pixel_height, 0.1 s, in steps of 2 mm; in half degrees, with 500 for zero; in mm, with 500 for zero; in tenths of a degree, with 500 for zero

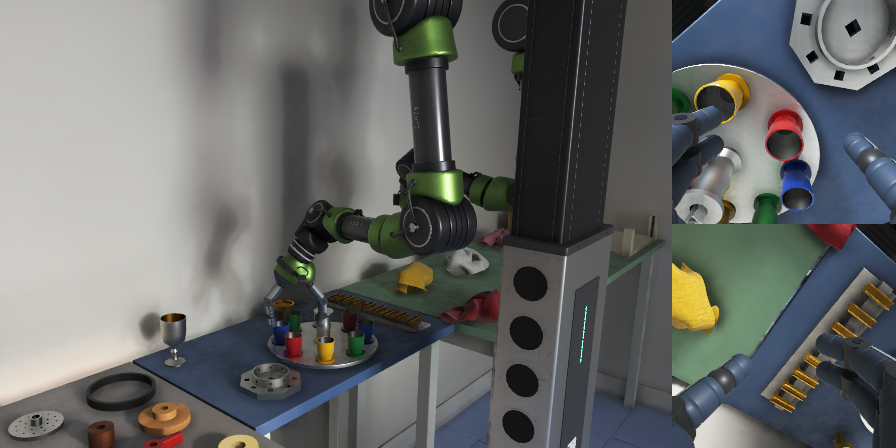R 211 407 1670, 0 100 0, -2 0 -100, 47, tips 0 -33 146, 12 31 147, -12 31 147. L -83 500 1281, 2 100 1, -99 2 -17, 89, tips 0 53 145, 12 -53 147, -12 -53 147. Base. Camera 1410, 0 21 98, 100 -1 0

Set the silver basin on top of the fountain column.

R407239501500500500501t500500500i500500500m500500500 L277337447499479501501t500500500i500500500m500500500
